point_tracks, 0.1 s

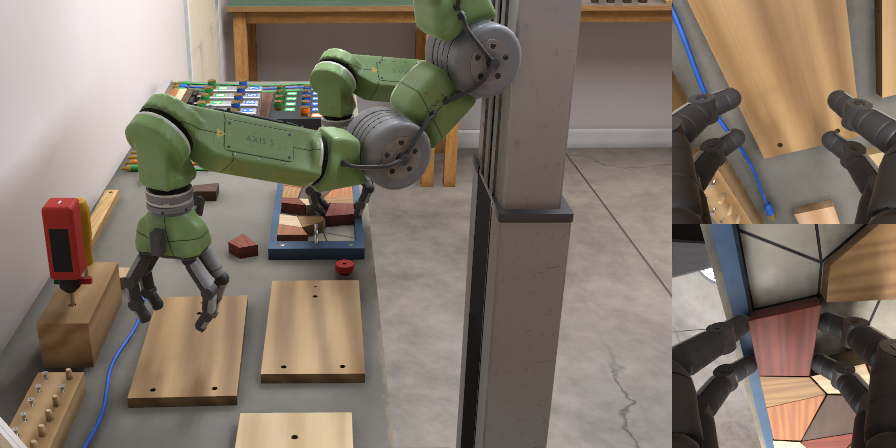R 9 -30 1685, 3 92 40, -100 1 7, 49, tips 19 -32 147, 18 32 146, -18 29 146, -18 -30 146. L -212 117 1214, 0 92 40, 96 11 -26, 65, tips 19 40 146, 18 -41 147, -18 -41 147, -18 41 147. Base. Camera 679, 0 -92 -40
0: (337.7, 145.8, 1.637)
1: (358.2, 206.7, 1.682)
2: (321.5, 207.0, 1.687)
3: (0.019, -0.032, 0.147)
4: (0.018, 0.032, 0.146)
5: (-0.018, 0.029, 0.146)
6: (-0.018, -0.030, 0.146)
10: (171.3, 228.1, 1.166)
11: (206.5, 314.1, 1.203)
12: (149.1, 305.4, 1.225)
13: (0.019, 0.040, 0.146)
14: (0.018, -0.041, 0.147)
15: (-0.018, -0.041, 0.147)
16: (-0.018, 0.041, 0.147)
base: (0.000, 0.000, 0.000)

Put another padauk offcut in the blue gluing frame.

0: (337.6, 146.0, 1.637)
1: (358.7, 206.8, 1.682)
2: (320.9, 207.2, 1.687)
3: (0.019, -0.034, 0.147)
4: (0.018, 0.033, 0.146)
5: (-0.018, 0.030, 0.146)
6: (-0.018, -0.032, 0.146)
10: (171.0, 228.1, 1.166)
11: (206.4, 314.2, 1.203)
12: (149.0, 305.5, 1.225)
15: (-0.018, -0.040, 0.147)
16: (-0.018, 0.040, 0.147)
